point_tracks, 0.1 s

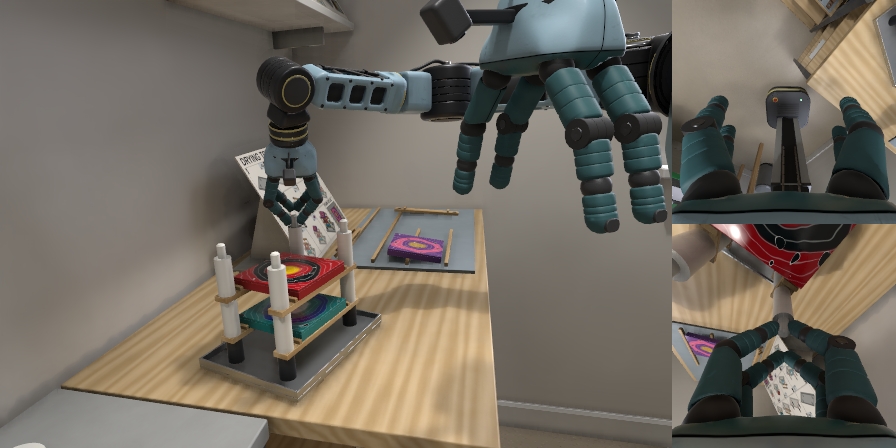R -72 -21 787, 0 81 58, -100 5 -6, 6, tips 18 -11 130, 19 11 131, -19 6 128, -19 -6 128. L 145 -25 326, 6 96 26, -34 -22 91, 112, tips 19 66 131, 19 -66 131, -19 -66 131, -19 66 131. Base. Camera 372, -6 -96 -26
0: (288.8, 147.0, 0.717)
1: (300.5, 210.2, 0.788)
2: (285.4, 210.9, 0.787)
3: (0.018, -0.011, 0.130)
4: (0.019, 0.011, 0.131)
5: (-0.019, 0.006, 0.128)
6: (-0.019, -0.006, 0.128)
10: (549.4, 2.9, 0.294)
11: (481.2, 175.1, 0.386)
12: (624.6, 204.7, 0.265)
13: (0.019, 0.066, 0.131)
14: (0.019, -0.066, 0.131)
15: (-0.019, -0.066, 0.131)
16: (-0.019, 0.066, 0.131)
base: (0.000, 0.000, 0.000)

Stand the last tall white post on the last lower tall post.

0: (288.5, 147.3, 0.717)
1: (298.6, 210.5, 0.788)
2: (286.9, 211.0, 0.787)
3: (0.018, -0.012, 0.130)
4: (0.019, 0.012, 0.131)
5: (-0.019, 0.008, 0.128)
6: (-0.019, -0.008, 0.128)
10: (549.3, 2.7, 0.294)
11: (481.1, 174.9, 0.386)
12: (624.5, 204.4, 0.265)
